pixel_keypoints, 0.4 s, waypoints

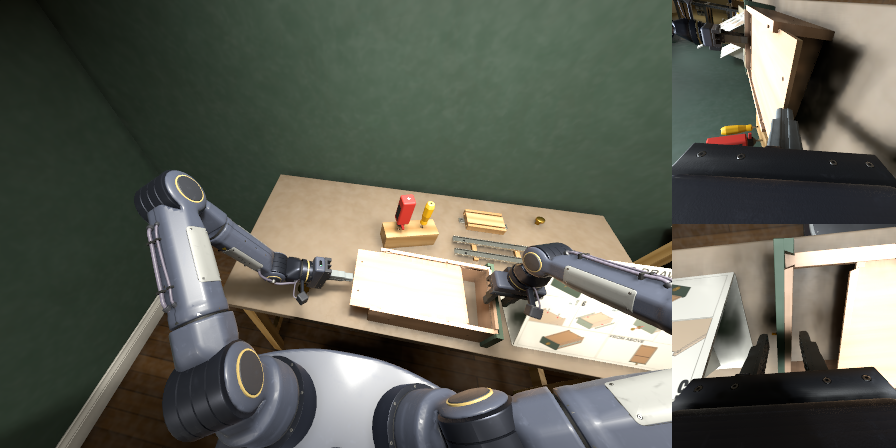R 452 217 703, 0 63 78, -98 -14 12, 38. L 39 163 763, 94 18 29, -34 60 72, 0. Base. Camera 1581, 0 -63 -78

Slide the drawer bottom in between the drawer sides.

R682584500662613503654612497 L474570500510580500513575500
